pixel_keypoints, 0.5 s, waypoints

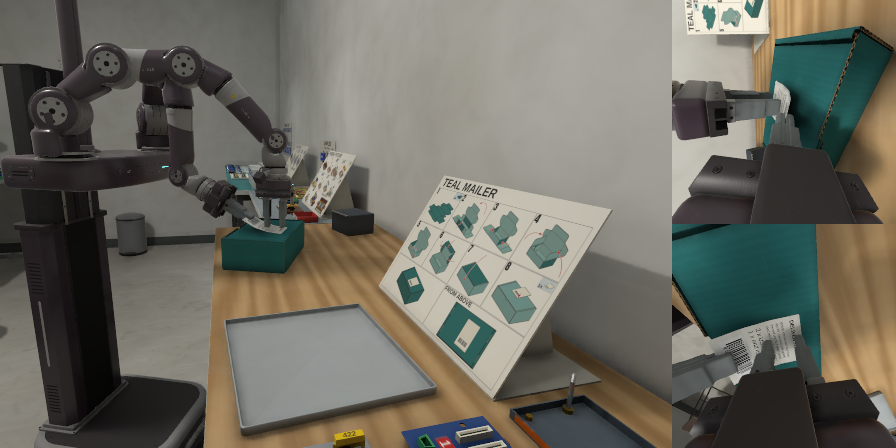R -170 -4 1102, -3 98 21, 99 6 -11, 31. L -245 -19 1112, 84 54 -6, -51 82 26, 0. Base. Camera 355, 3 -97 -22

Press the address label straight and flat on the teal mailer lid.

R438438504430502504447503504 L377454500411491499413486501 B500500500
